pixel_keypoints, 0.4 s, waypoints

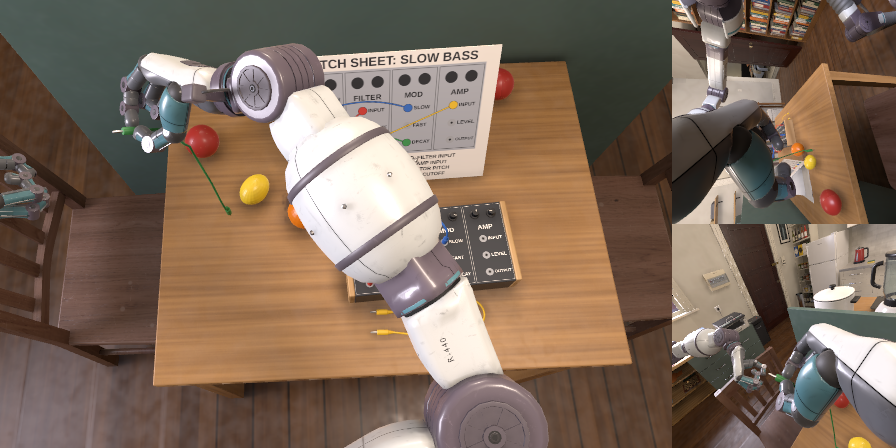R -277 -125 786, -63 59 51, -50 -81 31, 0, tips 24 47 133, 27 70 135, 9 56 78. L -514 -76 995, 60 -23 77, -63 -73 27, 12, tips 24 -35 133, 26 -81 135, 9 -55 93. Base. Camera 1154, 0 -35 -94

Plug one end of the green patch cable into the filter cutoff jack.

R359393427314502420306479422t504520489i504481488m500500500 L138453500203424500212443500t500500500i500500500m500500500 B500500500
